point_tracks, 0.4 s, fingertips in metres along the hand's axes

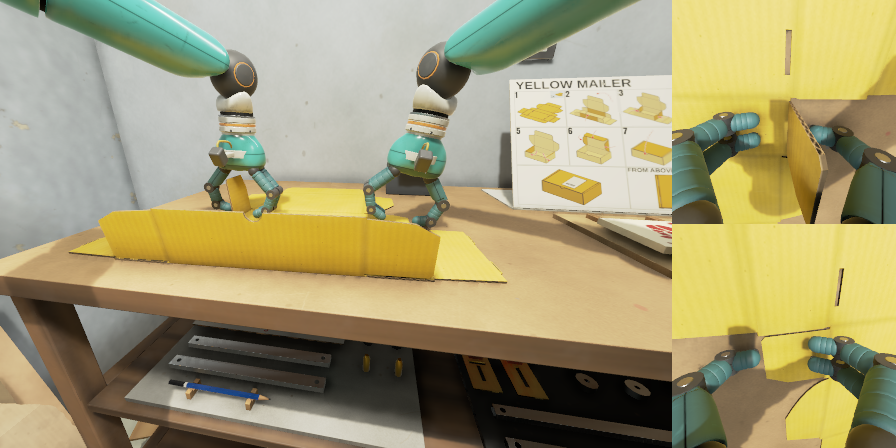R 107 -2 453, -19 91 37, -97 -22 5, 46, tips 0 -32 129, 12 31 130, -12 31 130. L -176 -18 499, -5 93 36, -99 -11 13, 47, tips 0 33 129, 12 -31 130, -12 -31 130. Base. Head 10 20. Camera 156, 0 -94 -34
0: (417.2, 152.5, 0.408)
1: (415.0, 225.9, 0.451)
2: (377.7, 217.5, 0.454)
3 thumb: (0.000, -0.032, 0.129)
4 index: (0.012, 0.031, 0.130)
5 middle: (-0.012, 0.031, 0.130)
10: (238.7, 149.2, 0.456)
11: (227.4, 211.7, 0.503)
12: (259.9, 215.3, 0.494)
13 thumb: (0.000, 0.033, 0.129)
14 index: (0.012, -0.031, 0.130)
15 middle: (-0.012, -0.031, 0.130)
base: (0.000, 0.000, 0.000)
head: (0.173, 0.349)

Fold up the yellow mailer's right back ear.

0: (408.7, 152.8, 0.416)
1: (407.2, 225.1, 0.459)
2: (369.6, 216.6, 0.461)
3 thumb: (0.000, -0.033, 0.130)
10: (240.1, 154.6, 0.458)
11: (226.1, 215.9, 0.506)
12: (262.2, 220.5, 0.496)
14 index: (0.012, -0.038, 0.134)
15 middle: (-0.012, -0.039, 0.133)
